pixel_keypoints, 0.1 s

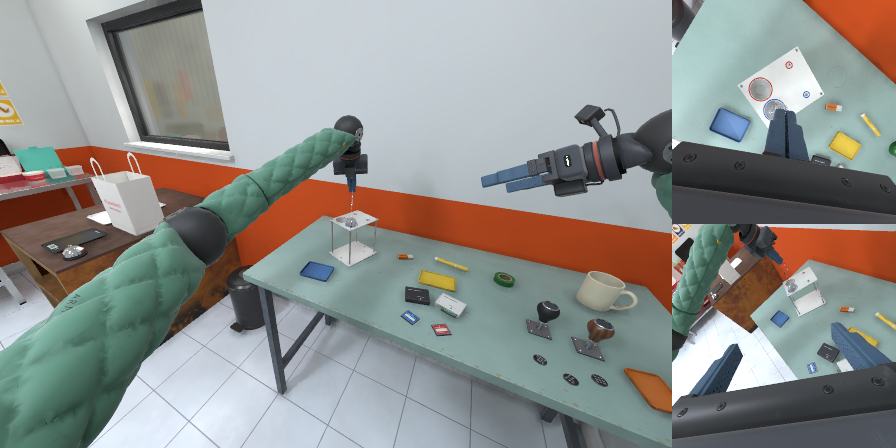R 331 -80 482, -59 14 80, 80 0 59, 110. L 58 -128 862, 10 70 71, 99 -1 -13, 1. Camera 1370, 0 -90 -44

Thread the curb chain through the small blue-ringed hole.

R748408500650434500676443500 L515406509518450509515450507
